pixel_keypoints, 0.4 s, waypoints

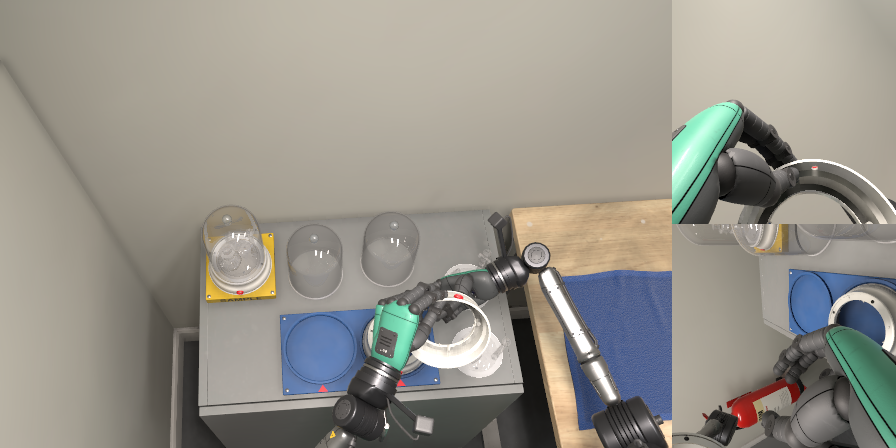R 167 162 1250, -66 56 -50, -58 3 81, 36, tips 15 21 124, 24 73 125, 6 72 125, -10 41 66, -22 40 59. L 162 118 1088, 67 -41 61, 13 88 46, 0, tips 16 -41 124, 20 -53 125, 6 -50 125, -10 -43 55, -22 -42 51. Camera 1406, 1 -44 -90

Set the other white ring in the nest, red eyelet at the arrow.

R628579503605631495582633493t500500500i500500500m500500500r500500499l501500500 L562679537609630532609615532t505463478i499519491m498519487r500501501l500500500
